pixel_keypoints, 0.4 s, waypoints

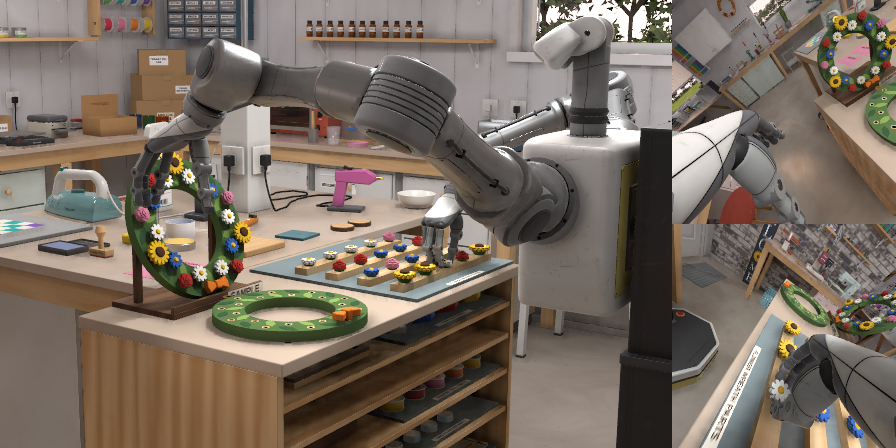R 244 80 2359, -1 98 19, -70 13 -71, 28, tips 15 26 134, 26 71 135, 7 70 136, -11 44 71. L -241 -36 1617, -1 98 19, 84 11 -53, 104, tips 9 10 133, 25 -112 135, 6 -113 135, -11 -113 131. Base. Camera 1421, 1 -98 -19

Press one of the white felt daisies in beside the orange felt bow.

R607466499611542496603545502t504536487i498484494m499483492r500500496 L343349500376470500315459500 B500500500
